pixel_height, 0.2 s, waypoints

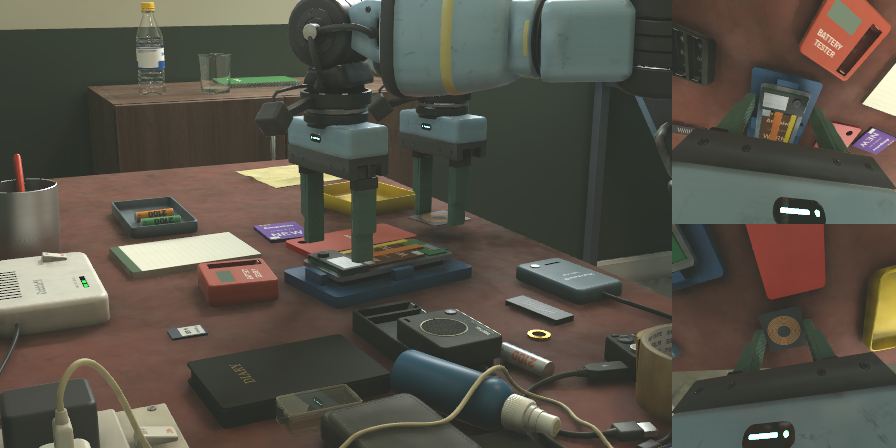R 128 268 1072, 0 100 0, -55 0 83, 53. L 1 247 867, 0 100 0, -56 0 83, 77. Camera 300, 0 26 97, 100 0 0

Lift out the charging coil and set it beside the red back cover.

R439221016500500500494 L337247043500500500500
